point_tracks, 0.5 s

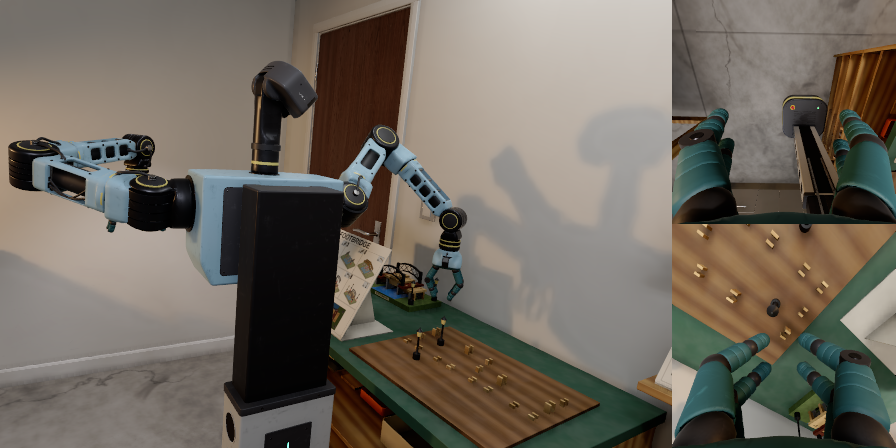R 314 202 1349, -9 98 20, -95 -15 29, 29, tips 19 -22 131, 19 23 131, -19 23 131, -19 -23 131. L -560 5 1288, -9 98 18, 85 -2 52, 112, tips 19 66 131, 19 -66 131, -19 -66 131, -19 66 131. Base. Camera 567, 9 -98 -18
0: (447.3, 252.5, 1.325)
1: (450.0, 293.3, 1.342)
2: (433.2, 290.1, 1.356)
3: (0.019, -0.022, 0.131)
4: (0.019, 0.023, 0.131)
5: (-0.019, 0.023, 0.131)
6: (-0.019, -0.023, 0.131)
10: (136.1, 182.4, 1.266)
11: (160.3, 224.5, 1.322)
12: (109.6, 225.4, 1.253)
13: (0.019, 0.066, 0.131)
14: (0.019, -0.066, 0.131)
15: (-0.019, -0.066, 0.131)
16: (-0.019, 0.066, 0.131)
base: (0.000, 0.000, 0.000)

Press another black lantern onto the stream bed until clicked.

0: (450.6, 265.2, 1.312)
1: (453.5, 306.4, 1.328)
2: (436.3, 303.4, 1.340)
3: (0.019, -0.023, 0.132)
10: (136.2, 182.4, 1.266)
11: (160.3, 224.5, 1.322)
12: (109.6, 225.4, 1.254)
